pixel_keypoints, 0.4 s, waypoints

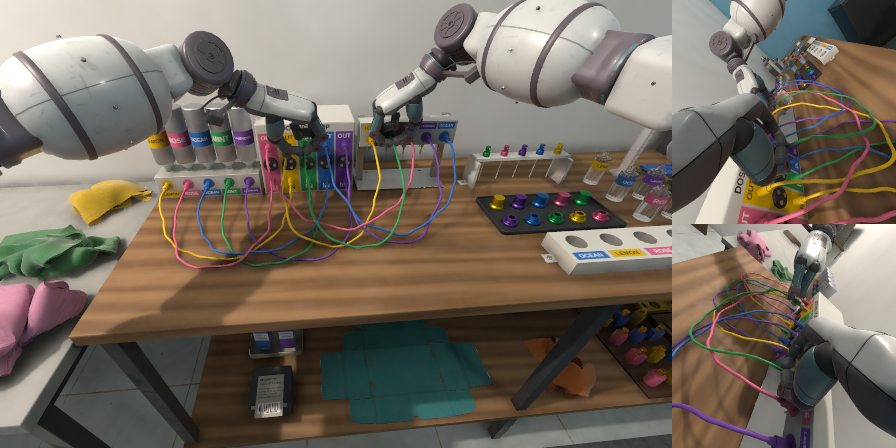R 134 -190 739, 2 71 71, -100 3 -1, 0, tips 23 48 134, 28 67 136, 8 55 80. L -68 -156 679, 18 56 81, -96 29 1, 0, tips 22 -48 135, 28 -65 136, 9 -56 81. Base. Head -5 38. Camera 1246, 0 -79 -62

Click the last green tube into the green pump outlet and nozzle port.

R561305507558380507550380507t506527483i505476482 L452325507464397506473393506t504484491i503512493m500500498 B501500500 E500500
